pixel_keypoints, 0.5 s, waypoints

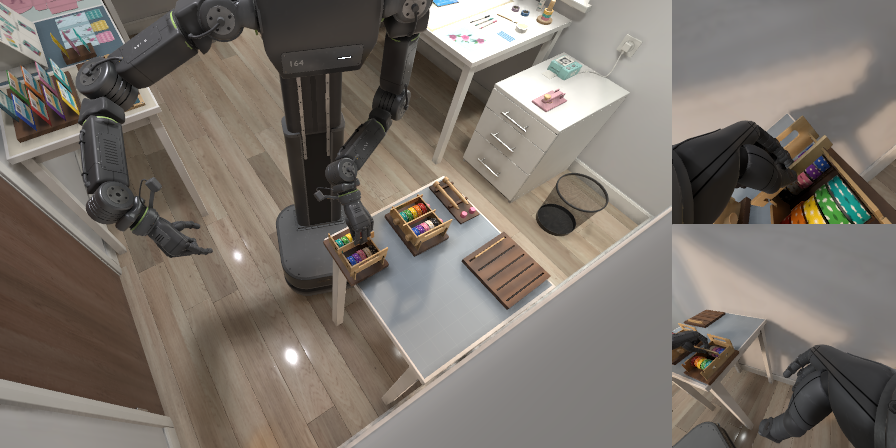R -315 34 846, 44 4 90, 53 80 -29, 39, tips 12 4 104, 12 74 105, 5 37 62, -8 34 56, -18 33 50. L 59 48 1033, 6 74 67, -47 -57 68, 0, tips 13 -32 105, 18 -44 105, 4 -44 104, -8 -34 56, -18 -33 50. Base. Camera 986, 1 -54 -84

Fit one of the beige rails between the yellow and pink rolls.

R322520500360503501373537499t500500500i500500500m500500500r500500499l500500500 L518476503518521503521527503t500486495i499507497m500507496l500500500 B500500500
